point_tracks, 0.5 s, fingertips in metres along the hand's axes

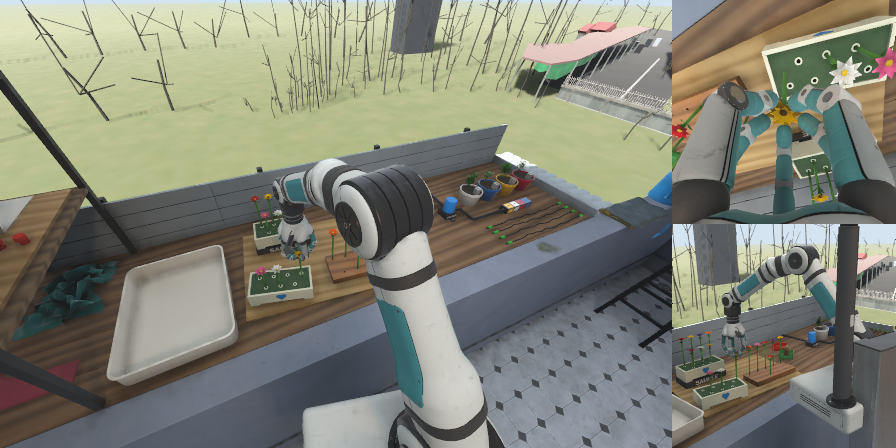R -123 94 847, 0 74 67, -53 -57 63, 29, tips 0 -23 147, 19 -6 145, 14 18 146, -13 18 147, -22 -7 146. Base. Camera 864, 0 -74 -67
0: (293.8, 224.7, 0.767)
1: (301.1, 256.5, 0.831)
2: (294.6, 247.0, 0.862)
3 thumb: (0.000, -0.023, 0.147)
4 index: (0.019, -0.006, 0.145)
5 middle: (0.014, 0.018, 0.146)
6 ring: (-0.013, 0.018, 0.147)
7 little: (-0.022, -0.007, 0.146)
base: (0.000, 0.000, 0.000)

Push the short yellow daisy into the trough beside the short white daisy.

0: (284.2, 229.2, 0.765)
1: (291.1, 259.2, 0.834)
2: (286.9, 252.4, 0.856)
3 thumb: (0.000, -0.014, 0.143)
4 index: (0.015, -0.004, 0.143)
5 middle: (0.005, 0.008, 0.140)
6 ring: (-0.005, 0.007, 0.141)
7 little: (-0.010, -0.003, 0.140)
